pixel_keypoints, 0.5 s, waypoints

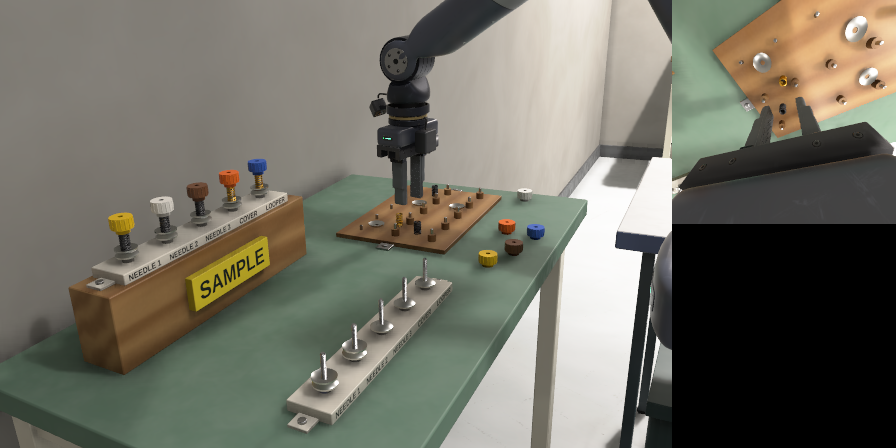R 124 -51 1096, 5 94 34, 66 -29 70, 35. Base. Camera 410, -5 -94 -35

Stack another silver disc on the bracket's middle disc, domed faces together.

R581345613573444610589433608 B500500500
